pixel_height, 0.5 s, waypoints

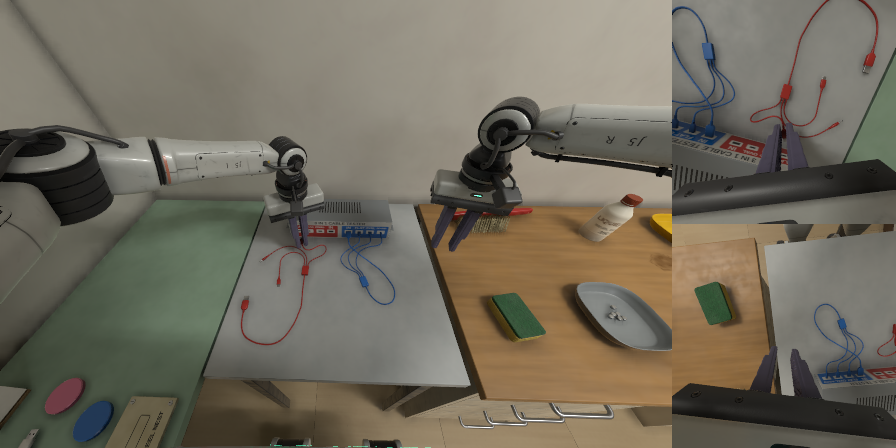R 241 387 319, 0 100 0, -96 0 27, 25. L -96 479 399, 0 100 0, -92 0 -39, 9. Base. Head 1 46. Camera 527, 0 72 70, 100 0 0

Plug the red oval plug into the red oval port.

R443242139 L318236042500549499491 B500500500
